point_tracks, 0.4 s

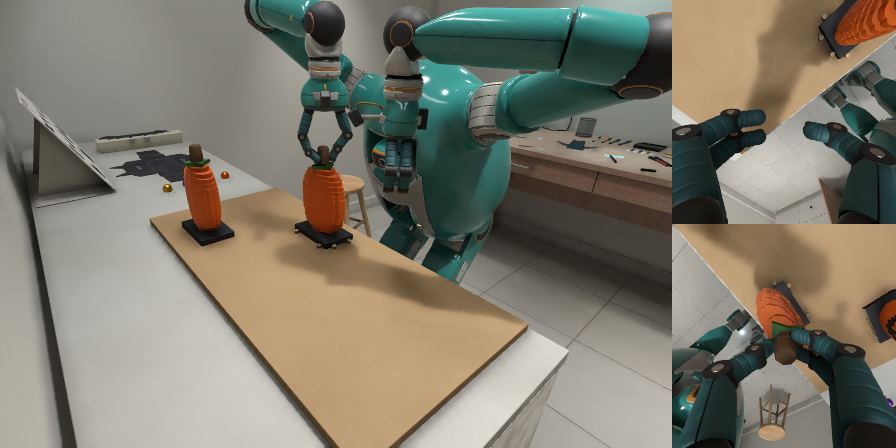R -24 -143 756, -2 90 44, -99 3 -10, 16, tips 0 -17 145, 12 16 146, -12 17 147. L 99 -63 637, -2 90 44, 10 -43 90, 36, tips 0 28 130, 12 -26 131, -12 -26 131. Base. Camera 1206, 1 -90 -44
0: (323.4, 91.2, 0.704)
1: (332.0, 153.0, 0.758)
2: (314.4, 153.2, 0.754)
3: (0.000, -0.017, 0.145)
4: (0.012, 0.016, 0.146)
5: (-0.012, 0.017, 0.147)
10: (399.5, 115.0, 0.584)
11: (392.1, 181.1, 0.662)
12: (393.3, 192.3, 0.611)
13: (0.000, 0.028, 0.130)
14: (0.012, -0.026, 0.131)
15: (-0.012, -0.026, 0.131)
base: (0.000, 0.000, 0.000)

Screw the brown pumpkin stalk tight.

0: (323.5, 91.2, 0.704)
1: (328.3, 153.1, 0.757)
2: (318.1, 153.1, 0.755)
3: (0.000, 0.007, 0.133)
4: (0.012, -0.002, 0.138)
5: (-0.012, -0.004, 0.138)
10: (399.5, 114.9, 0.585)
11: (392.1, 181.0, 0.662)
12: (393.4, 192.2, 0.612)
14: (0.012, -0.026, 0.130)
